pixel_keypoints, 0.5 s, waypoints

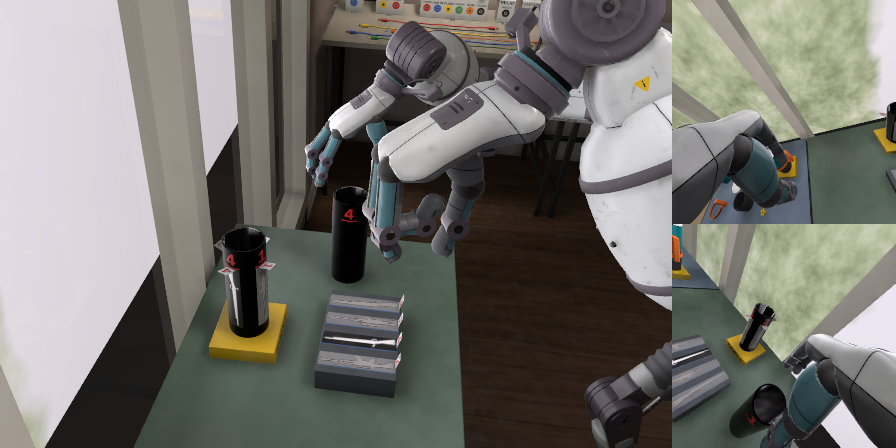R 31 -101 1171, -3 81 58, -96 13 -23, 112, tips 22 -8 153, 30 124 155, 6 124 154. L 78 18 591, -4 82 57, 96 -12 24, 18, tips 22 -29 154, 23 -81 155, 8 -54 93. Camera 846, 4 -82 -58

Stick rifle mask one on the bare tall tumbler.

R518336500548415500480427500t500500500i500501500m500500500 L594359499593522498564527501t500494500i500503500m500500500
